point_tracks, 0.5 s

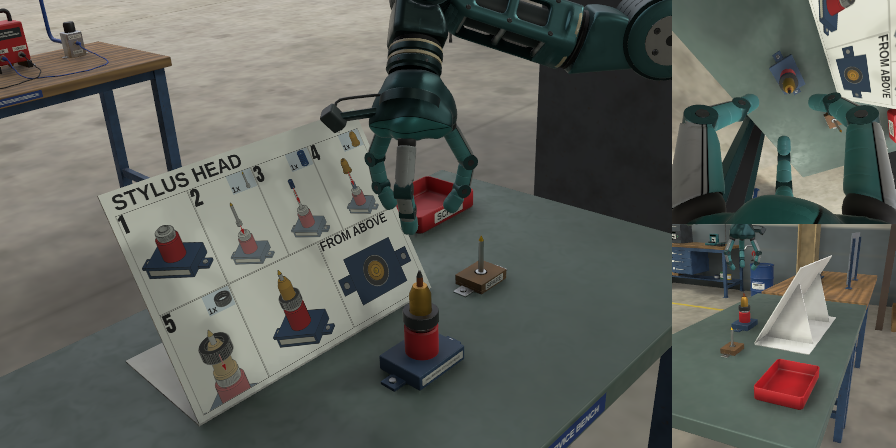R 94 -21 845, 8 90 43, 28 -43 86, 66, tips 0 -42 152, 36 21 153, -36 21 152. Camera 1448, -8 -90 -43
0: (412.3, 105.1, 0.794)
1: (408.3, 221.1, 0.809)
2: (422.2, 190.3, 0.882)
3: (0.000, -0.042, 0.152)
4: (0.036, 0.021, 0.153)
5: (-0.036, 0.021, 0.152)

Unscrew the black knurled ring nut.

0: (413.9, 145.7, 0.814)
1: (410.1, 258.2, 0.828)
2: (423.6, 224.9, 0.902)
3: (0.000, -0.041, 0.152)
5: (-0.036, 0.021, 0.153)
